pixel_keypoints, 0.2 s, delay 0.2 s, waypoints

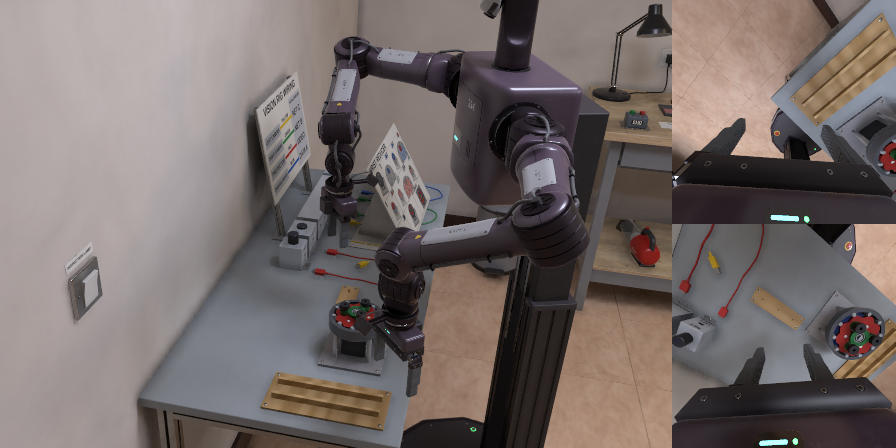R 4 32 1735, -3 88 47, 44 43 -79, 55. L 116 291 1374, -3 88 48, -47 -43 77, 109. Base. Camera 1069, 3 -88 -47

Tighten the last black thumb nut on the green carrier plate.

done
